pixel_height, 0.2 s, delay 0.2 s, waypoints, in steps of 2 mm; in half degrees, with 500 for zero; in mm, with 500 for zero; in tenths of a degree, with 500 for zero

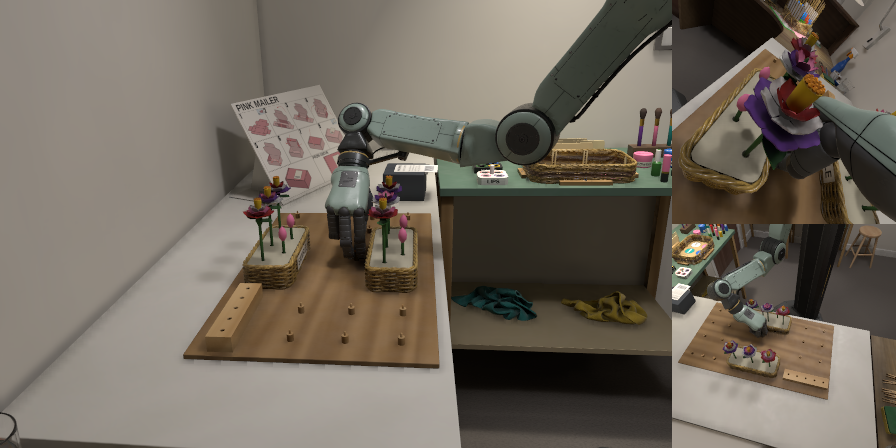R 23 449 1097, 0 100 0, -26 0 -97, 5, tips 19 43 148, 31 67 150, 9 68 149, -14 50 72. Base. Camera 1261, -1 34 94, 100 4 0

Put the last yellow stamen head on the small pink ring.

R356244410500501500495t500504499i500498499m500498499r500500501 B500500500
